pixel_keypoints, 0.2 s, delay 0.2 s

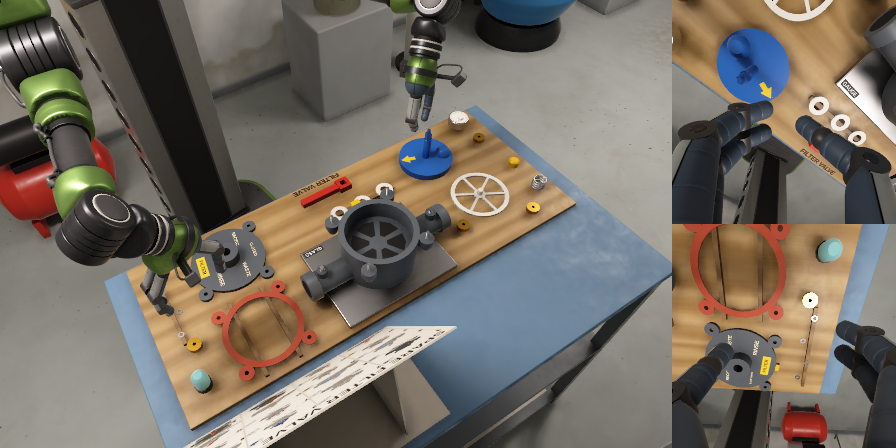R -240 102 847, 5 61 79, -76 54 -37, 90, tips 0 -54 146, 12 53 147, -12 53 147. L 171 -221 1068, 5 61 79, -38 75 -55, 20, tips 0 19 145, 12 -18 147, -12 -18 147. Base. Camera 903, -5 -61 -79

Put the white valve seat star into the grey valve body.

R339527501389560502330620499t500500500i500500500m500500500 L587272503580352504584336501t500500500i500500500m500500500 B558590449
